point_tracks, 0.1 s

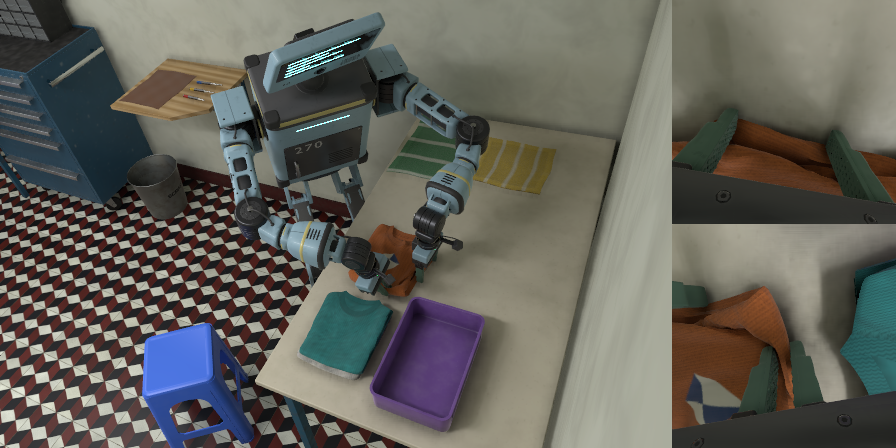R 146 191 1645, 44 53 72, -44 83 -35, 13. L 275 133 1695, 9 67 73, -52 66 -54, 82. Base. Camera 2118, -13 -70 -70
0: (368.5, 268.4, 1.558)
1: (387.0, 282.9, 1.650)
2: (382.3, 292.8, 1.639)
10: (427.2, 241.3, 1.607)
11: (418.4, 278.9, 1.667)
12: (433.0, 255.3, 1.723)
base: (0.000, 0.000, 0.000)

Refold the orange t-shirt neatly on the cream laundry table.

0: (367.8, 268.9, 1.554)
1: (386.8, 282.6, 1.648)
2: (381.3, 294.3, 1.634)
10: (427.4, 241.7, 1.609)
11: (418.4, 279.4, 1.669)
12: (433.0, 255.9, 1.725)
